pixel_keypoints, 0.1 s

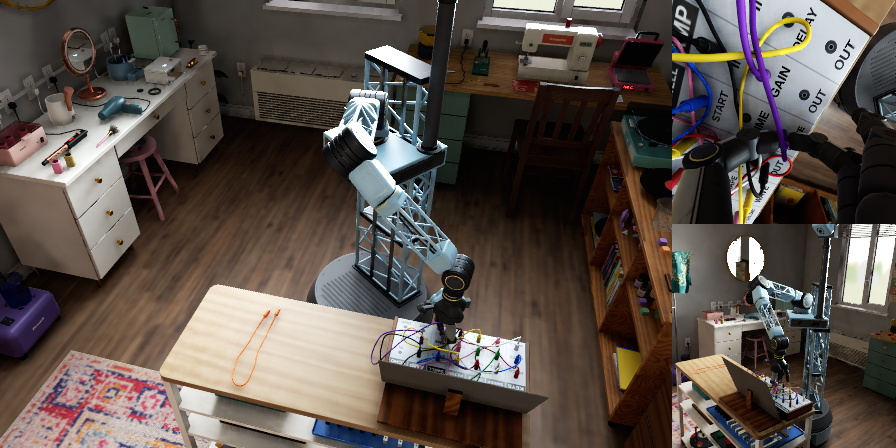R 338 345 1705, -4 74 67, -15 -67 73, 5, tips 0 -16 157, 30 95 176, 0 13 159, -30 95 176. Base. Camera 1410, 0 -77 -63

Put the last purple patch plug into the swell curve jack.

R610624501604662503603656499t500514492i500508496m500477485r500508496 B500500500
